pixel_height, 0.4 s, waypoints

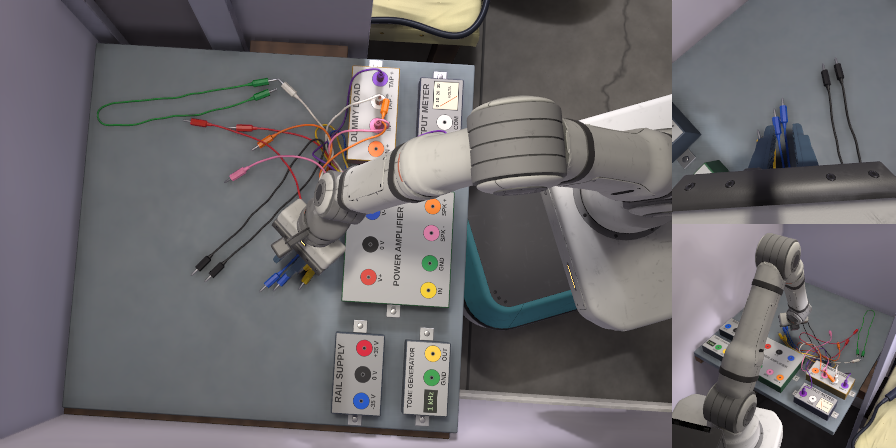R -91 1362 68, -42 82 -39, -68 0 74, 21. Base. Camera 1427, -1 100 10, 100 1 0

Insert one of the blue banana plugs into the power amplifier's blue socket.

R265283048505499496489 B500500500
